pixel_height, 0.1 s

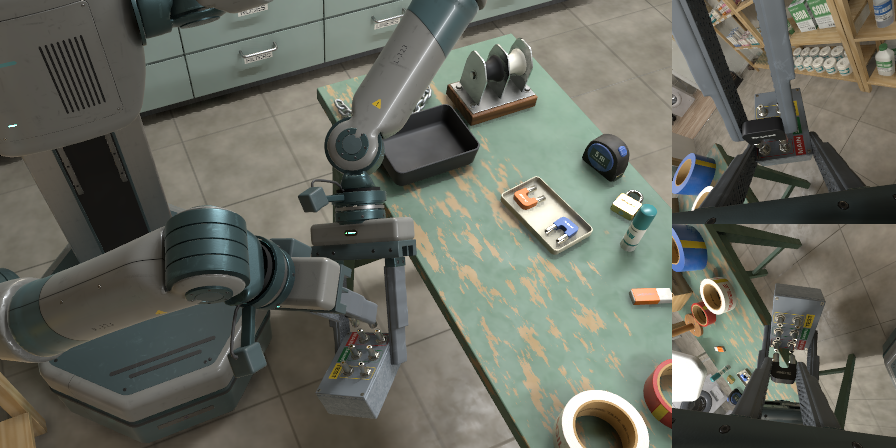R 17 700 398, 51 83 25, -85 43 30, 34. L 41 774 381, 7 59 -81, -83 49 28, 70. Camera 905, 0 80 60, 100 0 0

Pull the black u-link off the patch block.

R346310205495498487466 L368351133500500500490
